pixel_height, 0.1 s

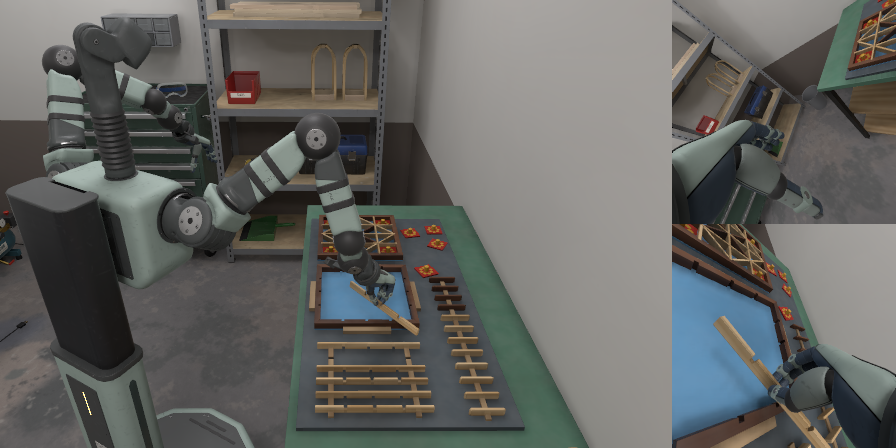R 112 759 974, 3 100 0, 76 -2 65, 2, tips 13 33 104, 20 48 104, 5 47 105, -9 36 47. L -415 581 1435, 0 100 0, -49 0 -87, 81, tips 13 10 103, 18 -89 104, 3 -89 105, -11 -90 102. Base. Camera 834, 0 48 88, 100 -1 0

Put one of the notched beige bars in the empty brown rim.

R379293077499520500498t501510496i499496499m500495497r500500500 L203164253500500500500 B500500500
